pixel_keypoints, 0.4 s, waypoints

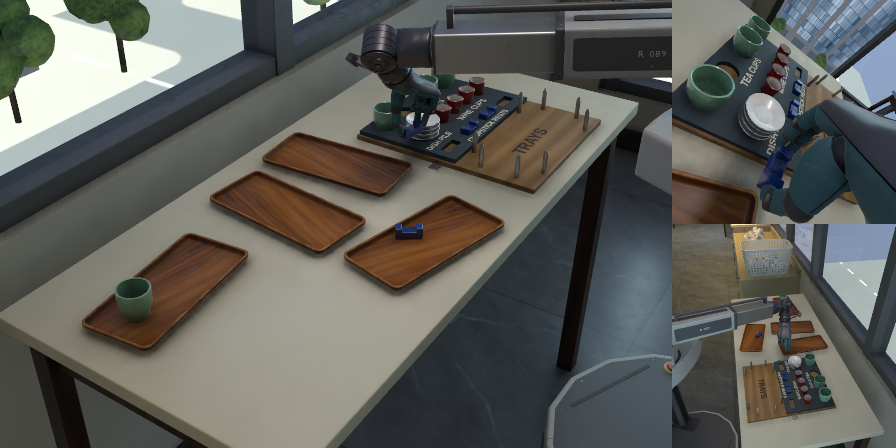R 153 -204 1807, 1 83 56, 72 -39 57, 45, tips 15 17 122, 24 77 123, 6 77 123, -8 28 65, -17 31 57. Base. Camera 1755, -2 -83 -56

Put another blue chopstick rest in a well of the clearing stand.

R611234535601319537615307532t500513497i499495499m500492498r499500498l500500500 B500500500
